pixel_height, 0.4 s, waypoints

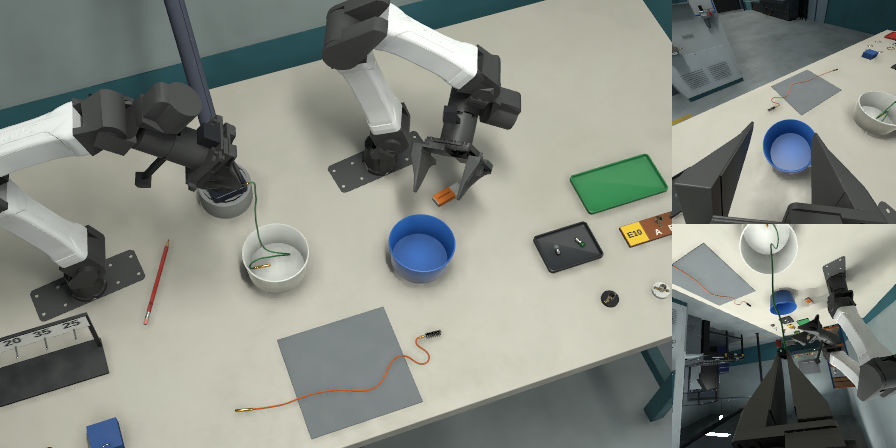R -153 1297 854, 79 61 7, -10 2 99, 9. L 184 1411 917, -22 44 -87, -91 23 35, 75. Camera 1582, 1 86 51, 100 -1 0

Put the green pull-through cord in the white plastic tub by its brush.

R250226139498499511497 L437188171
